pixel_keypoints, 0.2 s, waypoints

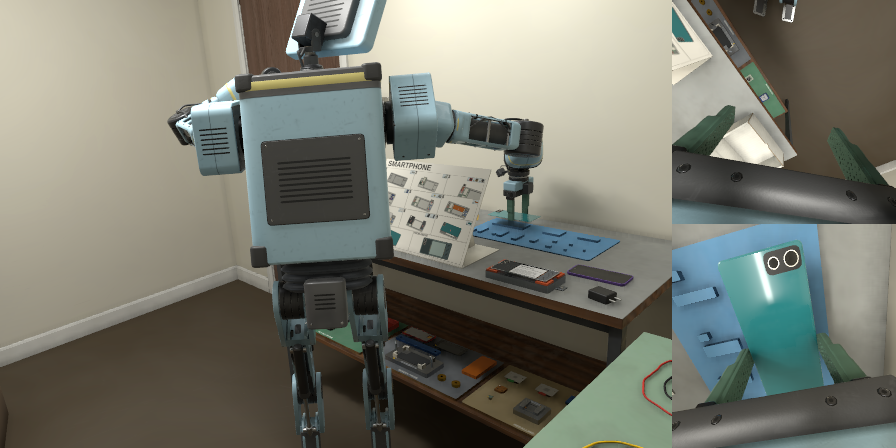R 622 -35 1863, 9 95 30, 75 -26 60, 75. L -188 -271 1816, 9 95 29, -100 7 7, 110. Base. Camera 613, -9 -95 -29

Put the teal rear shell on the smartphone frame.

R688432468680490470694480468 L439323500 B500500500
